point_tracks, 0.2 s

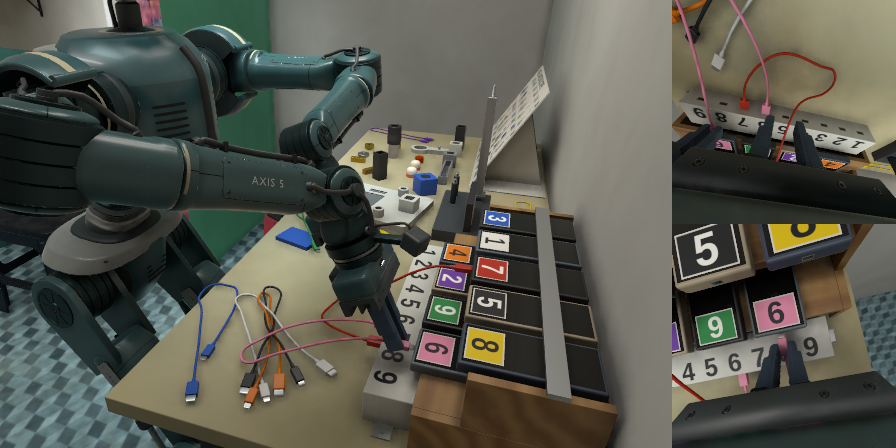R 77 147 644, 39 88 28, -32 42 -85, 11. L 38 69 761, 39 88 29, 32 -42 85, 28. Base. Camera 503, 1 -89 -45
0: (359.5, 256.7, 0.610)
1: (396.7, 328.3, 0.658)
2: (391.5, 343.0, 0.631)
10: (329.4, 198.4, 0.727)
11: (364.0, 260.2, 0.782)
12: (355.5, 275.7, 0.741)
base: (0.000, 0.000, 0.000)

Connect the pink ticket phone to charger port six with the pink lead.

0: (363.4, 258.9, 0.609)
1: (399.6, 333.0, 0.652)
2: (396.3, 342.4, 0.635)
10: (329.3, 198.4, 0.727)
11: (363.9, 260.2, 0.782)
12: (355.4, 275.7, 0.741)
